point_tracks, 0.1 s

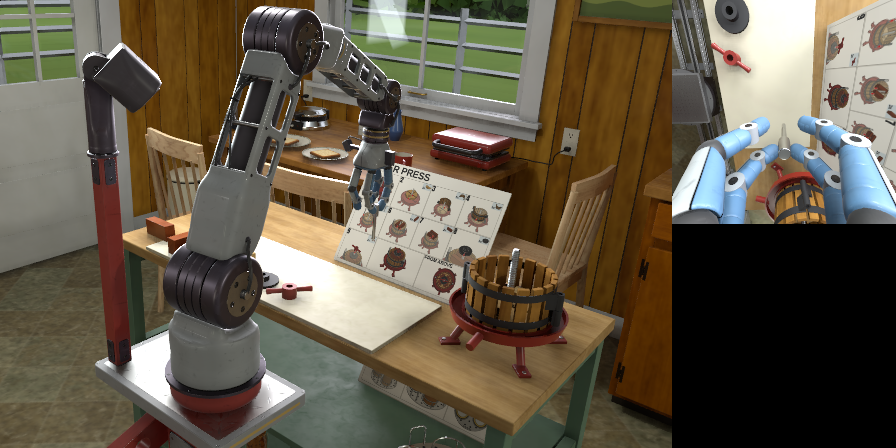R 80 -47 1564, -5 93 36, 64 -25 73, 30, tips 18 -23 147, 18 23 147, -18 13 148, -18 -13 148. Base. Camera 759, 4 -93 -36
0: (373.3, 152.4, 1.520)
1: (362.7, 205.1, 1.546)
2: (375.9, 200.2, 1.582)
3: (0.018, -0.023, 0.147)
4: (0.018, 0.023, 0.147)
5: (-0.018, 0.013, 0.148)
6: (-0.018, -0.013, 0.148)
base: (0.000, 0.000, 0.000)

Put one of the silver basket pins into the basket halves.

0: (402.0, 151.1, 1.492)
1: (391.1, 204.9, 1.517)
2: (403.9, 199.9, 1.553)
4: (0.018, 0.023, 0.146)
5: (-0.018, 0.001, 0.144)
6: (-0.018, -0.001, 0.144)
